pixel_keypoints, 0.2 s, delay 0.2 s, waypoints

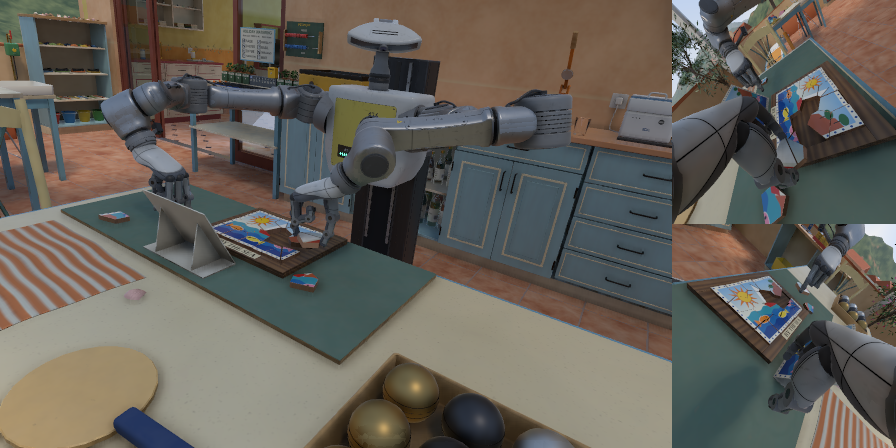R -382 -37 992, -10 92 37, 91 24 -35, 41, tips 12 11 134, 16 90 136, 7 47 80, -11 43 71. L -58 21 902, -17 90 40, 91 30 -29, 33, tips 13 -14 134, 16 -79 136, 7 -48 68, -11 -46 61. Base. Camera 444, 8 -92 -37

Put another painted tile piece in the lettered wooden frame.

R300392529291460528313470529t500500500i500500500m500500500r500500500 L463423549462502550453492558t500492499i500508499m500500501r500501501 B500500500
